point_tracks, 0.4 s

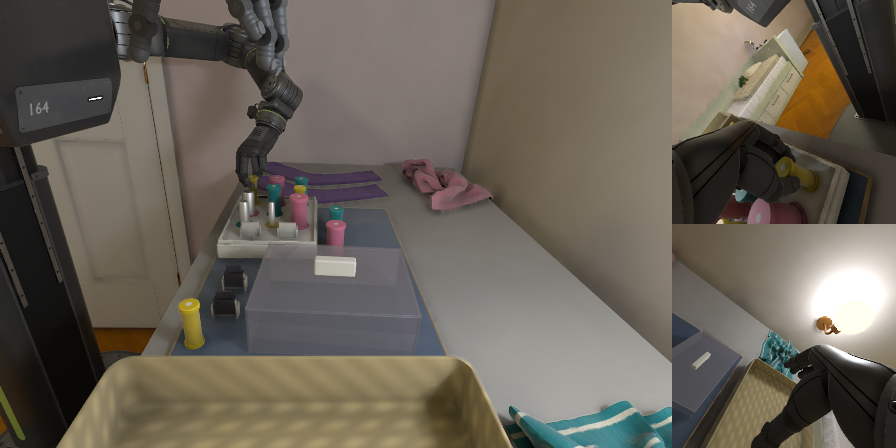R -91 -120 259, -5 90 43, 99 10 -10, 81, tips 13 -10 103, 18 89 104, 3 90 105, -11 90 102, -24 88 86. L -180 -91 796, -5 91 40, 45 -34 82, 13, tips 13 -24 104, 20 -50 105, 5 -49 106, -8 -35 48, -18 -35 43. Base. Camera 1143, 5 -90 -43
0: (182.1, -185.8, 0.207)
1: (136.8, 46.8, 0.264)
2: (274.5, 54.9, 0.254)
3: (0.013, -0.010, 0.103)
4: (0.018, 0.089, 0.104)
5: (0.003, 0.090, 0.105)
6: (-0.011, 0.090, 0.102)
7: (-0.024, 0.088, 0.086)
10: (248.5, 123.3, 0.748)
11: (255.9, 178.7, 0.809)
12: (246.1, 182.4, 0.782)
13: (0.013, -0.024, 0.104)
14: (0.020, -0.050, 0.105)
15: (0.005, -0.049, 0.106)
16: (-0.008, -0.035, 0.048)
17: (-0.018, -0.035, 0.043)
base: (0.000, 0.000, 0.000)

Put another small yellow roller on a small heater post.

0: (182.5, -185.5, 0.207)
1: (137.1, 47.0, 0.264)
2: (274.7, 55.1, 0.255)
10: (248.5, 123.9, 0.747)
11: (256.3, 179.1, 0.810)
12: (245.7, 183.2, 0.781)
13: (0.013, -0.022, 0.104)
14: (0.020, -0.052, 0.105)
15: (0.006, -0.050, 0.106)
